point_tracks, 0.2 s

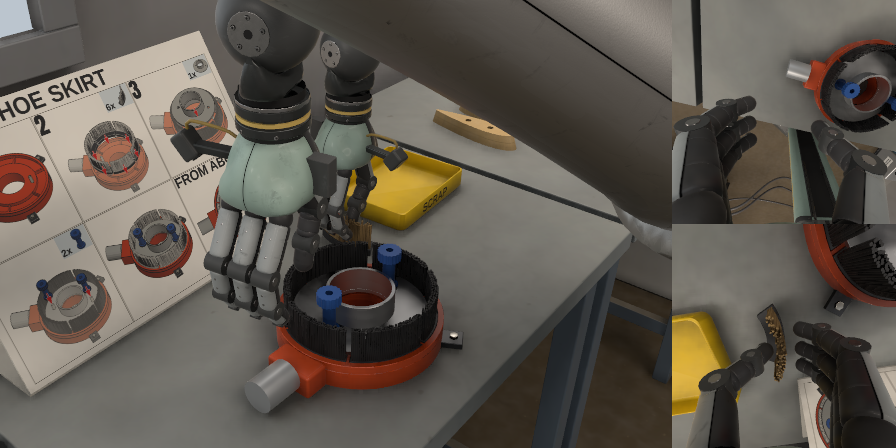R 9 -7 1052, -4 88 47, -64 34 -69, 23, tips 0 -21 145, 23 19 146, 0 19 146, -23 20 146. L -49 48 688, 0 84 54, 48 -47 74, 59, tips 0 39 145, 23 -37 146, 0 -38 147, -23 -38 146. Base. Camera 593, 0 -85 -53
0: (345.9, 135.0, 0.995)
1: (351.6, 212.3, 1.067)
2: (331.6, 222.9, 1.037)
3: (0.000, -0.021, 0.145)
4: (0.023, 0.019, 0.146)
5: (0.000, 0.019, 0.146)
6: (-0.023, 0.020, 0.146)
10: (274.2, 156.6, 0.624)
11: (302.6, 254.5, 0.718)
12: (254.7, 301.0, 0.659)
13: (0.000, 0.039, 0.145)
14: (0.023, -0.037, 0.146)
15: (0.000, -0.038, 0.147)
16: (-0.023, -0.038, 0.146)
base: (0.000, 0.000, 0.000)

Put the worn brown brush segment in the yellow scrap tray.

0: (345.9, 134.9, 0.995)
1: (349.9, 213.1, 1.064)
2: (333.4, 221.8, 1.040)
3: (0.000, -0.016, 0.145)
4: (0.023, 0.015, 0.146)
5: (0.000, 0.015, 0.146)
6: (-0.023, 0.015, 0.146)
10: (274.2, 156.7, 0.624)
11: (302.9, 254.3, 0.718)
12: (254.4, 301.3, 0.659)
14: (0.023, -0.038, 0.146)
